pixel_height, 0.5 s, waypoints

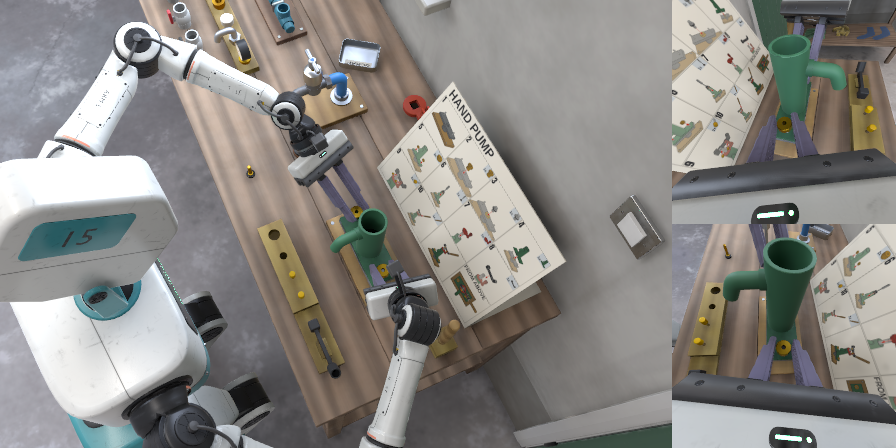R 111 1286 409, -15 77 62, 97 0 24, 30. L 56 1269 534, 54 64 -55, -72 0 -70, 27. Base. Camera 1375, 1 93 37, 100 -1 0

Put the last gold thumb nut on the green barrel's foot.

R382268089 L355212096500500500490 B500500500
